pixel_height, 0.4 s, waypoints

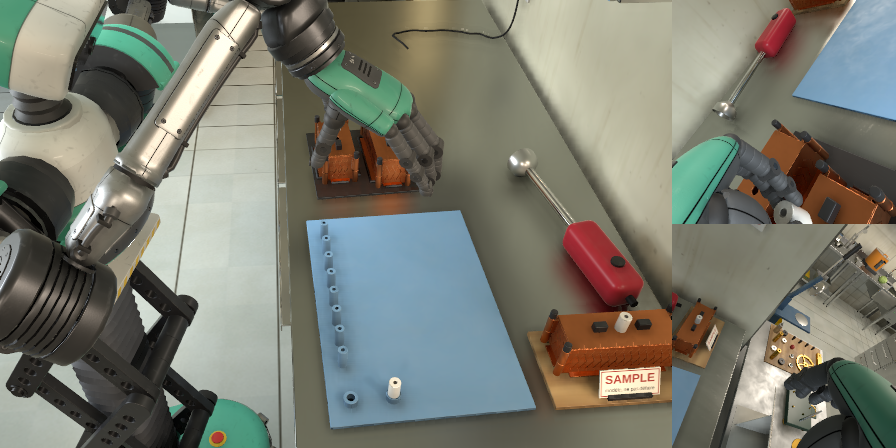R 43 412 538, 0 100 0, 98 0 -18, 96, tips 15 -12 123, 21 106 124, 4 106 125, -13 107 122, -28 104 102. L 15 831 1272, -1 100 -1, -93 0 38, 11, tips 15 -33 124, 24 -56 126, 6 -61 125, -10 -43 56, -22 -42 51. Base. Camera 990, 1 68 73, 100 -1 0

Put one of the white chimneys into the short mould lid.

R371164578 L336115142501500500489t503482494i498511496m500508497r500500500l500500500 B500500500
